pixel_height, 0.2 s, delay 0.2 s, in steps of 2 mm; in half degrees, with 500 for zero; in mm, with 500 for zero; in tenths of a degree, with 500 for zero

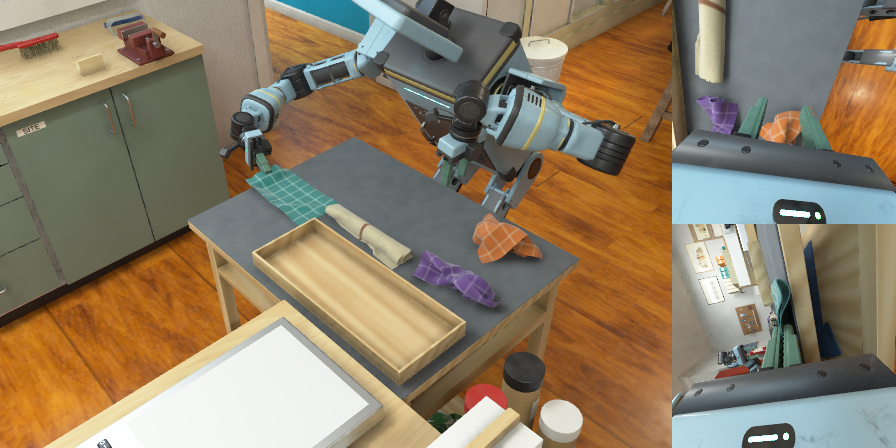R -254 1020 1556, 41 20 -89, -13 98 16, 3. L 226 879 1286, -11 99 13, 77 0 64, 46. Base. Camera 1890, -4 62 79, 100 6 0

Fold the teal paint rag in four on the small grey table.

R267163450522499519502 L453174505
